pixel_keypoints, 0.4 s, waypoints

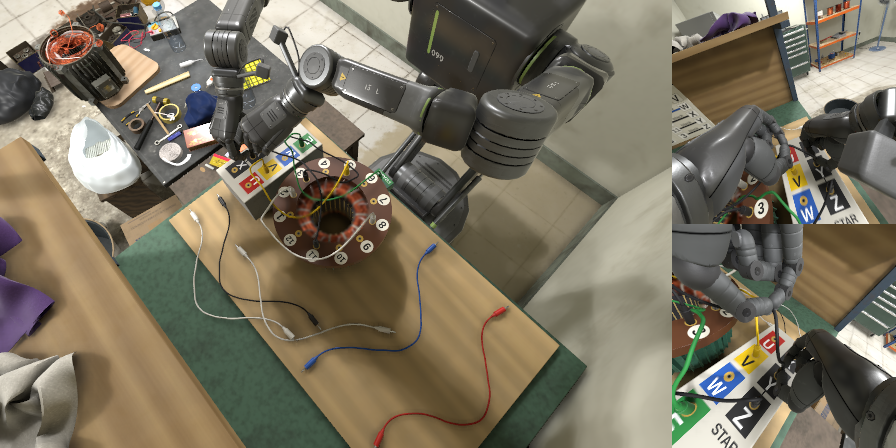R -206 -170 812, 28 49 82, -47 82 -33, 1, tips 18 34 107, 19 56 109, 6 45 62, -10 43 56, -22 41 51. L -171 -177 710, -35 17 92, 74 -56 38, 0, tips 18 -39 107, 19 -51 108, 7 -45 63, -10 -43 56, -22 -42 51. Base. Camera 832, -2 -37 -93

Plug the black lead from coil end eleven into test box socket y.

R387338505416391504413398507t504527480i506475479m500500501r500500500l501499501 L427332500t502482488i503516488m500501501r500500500l501501500 B500500500
